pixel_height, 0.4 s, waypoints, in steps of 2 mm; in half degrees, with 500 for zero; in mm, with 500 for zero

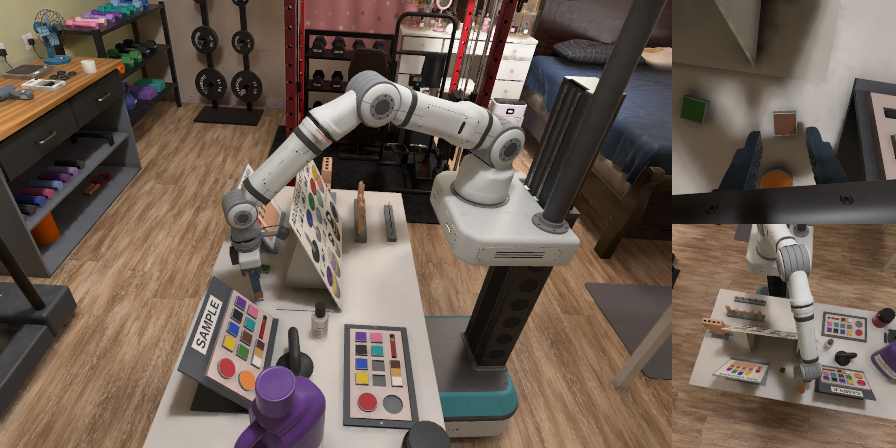R -162 746 758, 10 100 2, 21 0 -98, 40. Camera 1607, 3 59 81, 100 -5 0

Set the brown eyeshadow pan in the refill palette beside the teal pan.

R257290411500505500500
